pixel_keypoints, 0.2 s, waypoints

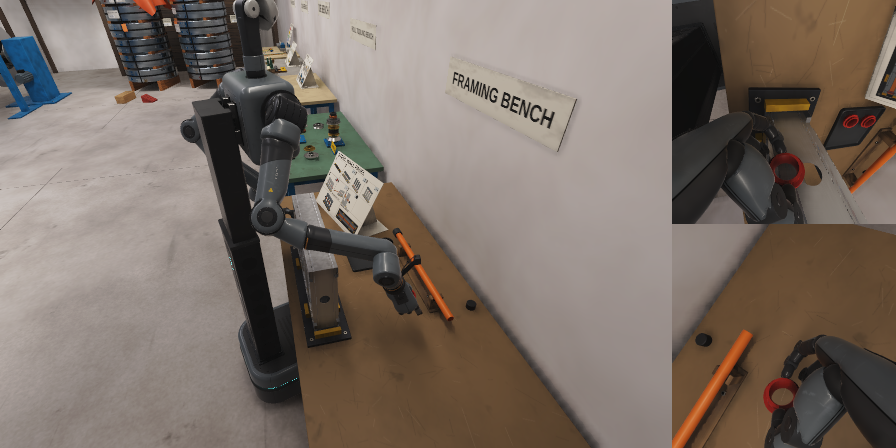R 234 232 1104, 23 8 97, 36 92 -16, 23, tips 17 19 108, 26 72 110, 6 45 64, -14 42 57. L -172 -2 1459, 81 27 -51, -2 -87 -48, 23, tips 18 -19 108, 26 -73 109, 6 -44 67, -13 -41 60. Base. Camera 984, -3 -82 -57

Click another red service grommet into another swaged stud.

R570613500570600499573613501t501507498i499493498m500500500r500500500 L438487499458494502459502497t501497499i500504499m500500500r500500500 B500500500
